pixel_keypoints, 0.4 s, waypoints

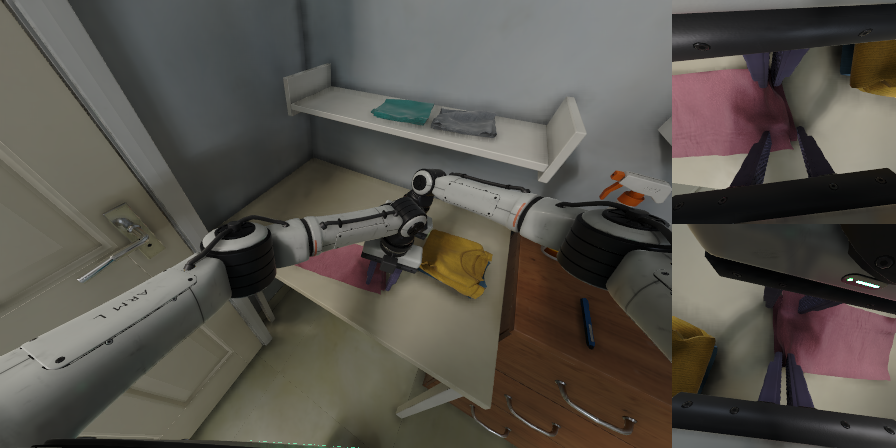R 144 90 683, -28 72 64, -92 -39 4, 8. L 119 162 624, -6 68 73, 95 27 -17, 44. Base. Head 3 46. Camera 1375, 0 -70 -72

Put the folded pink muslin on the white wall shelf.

R564500500549544500543541500 L551550508551591508531581505 E500500
